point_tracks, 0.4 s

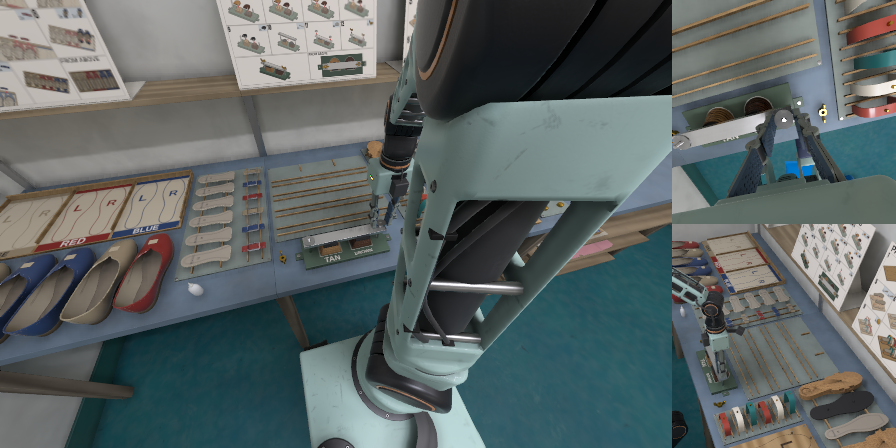R 124 -13 614, 0 64 77, 97 -19 16, 31. Base. Camera 553, 0 -64 -77
0: (388.2, 184.2, 0.522)
1: (371.6, 219.9, 0.610)
2: (388.9, 216.4, 0.618)
base: (0.000, 0.000, 0.000)

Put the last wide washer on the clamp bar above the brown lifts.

0: (387.5, 186.9, 0.529)
1: (372.9, 221.4, 0.618)
2: (386.7, 218.6, 0.624)
